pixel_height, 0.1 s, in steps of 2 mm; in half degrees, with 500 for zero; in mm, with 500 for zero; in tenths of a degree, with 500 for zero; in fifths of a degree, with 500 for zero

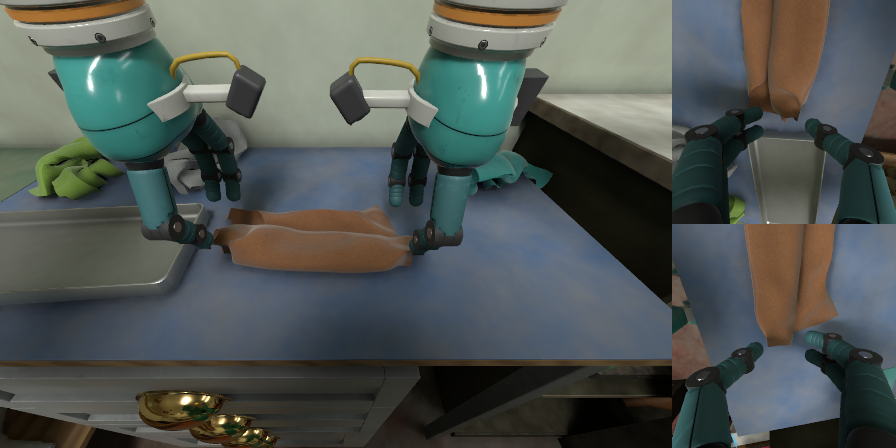R 80 162 186, 0 99 14, -1 -14 99, 46, tips 0 -32 146, 12 31 147, -12 31 147. L -130 160 192, 1 99 16, -1 16 -99, 46, tips 0 32 145, 12 -31 147, -12 -31 147. Base. Head 0 43. Camera 1049, 0 68 73, 100 0 0

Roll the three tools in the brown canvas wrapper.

R412216443501500500500t500500500i500500500m500500500 L212211444501500500501t500500500i500500500m500500500 B500500500
